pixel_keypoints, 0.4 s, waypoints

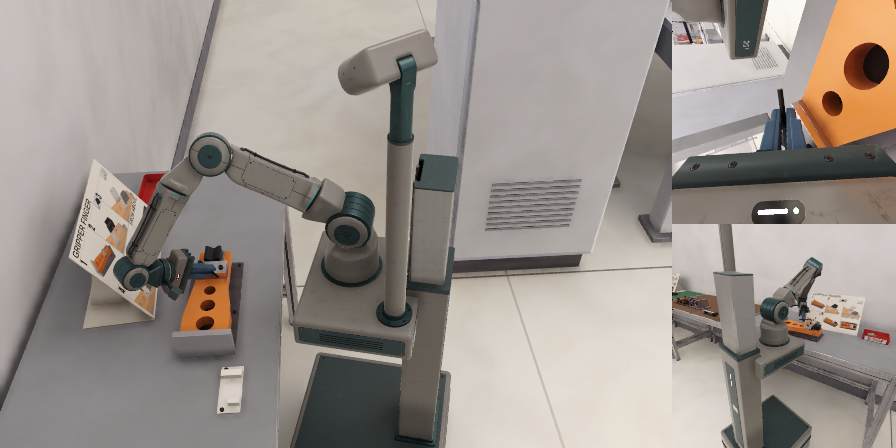R -339 125 1751, 72 2 69, -35 87 34, 6. Base. Camera 1356, -4 -75 -66

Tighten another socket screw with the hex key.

R336572498376564502373573500 B500500500
